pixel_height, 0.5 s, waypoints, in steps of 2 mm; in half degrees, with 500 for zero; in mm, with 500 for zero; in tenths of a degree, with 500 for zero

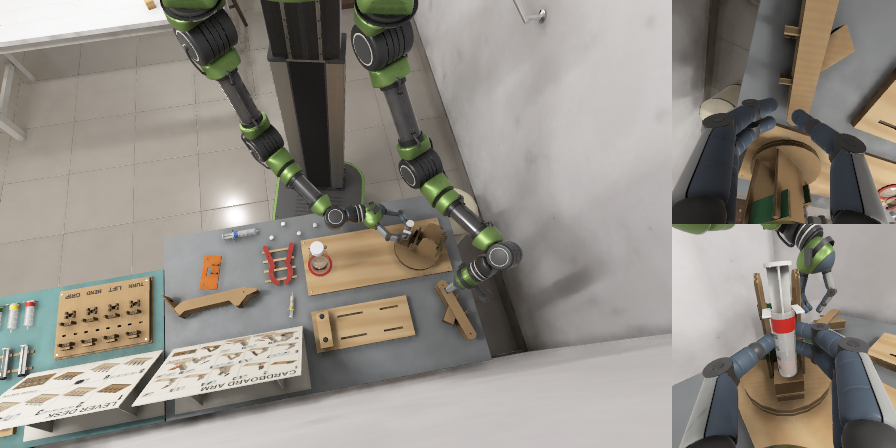R 211 1178 442, 88 0 -47, -47 0 -88, 17, tips 0 -16 145, 12 18 146, -12 18 145. L 368 1205 264, -1 100 0, -89 -1 -45, 16, tips 0 17 145, 12 -15 146, -12 -16 146. Base. Camera 2096, -1 93 37, 100 1 0

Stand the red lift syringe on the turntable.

R404231451500500500485t500525488i500475488m500475488 L456285446500500500501t500499500i500500500m500500500 B500500500
